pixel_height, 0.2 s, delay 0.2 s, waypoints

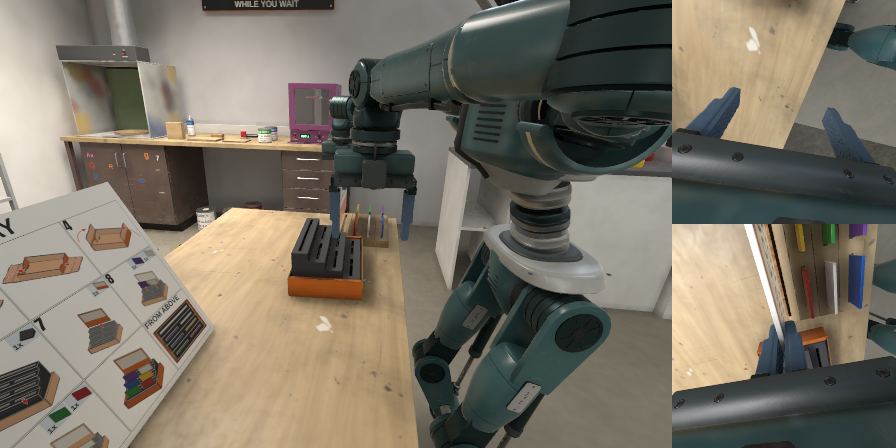R 21 237 938, 0 100 0, 99 0 -13, 5. L 57 193 483, 1 100 0, 100 -1 -7, 94. Base. Camera 399, 1 36 93, 100 -2 0

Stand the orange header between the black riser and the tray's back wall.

R328167228501499500501 L369230205500500500500 B500500501
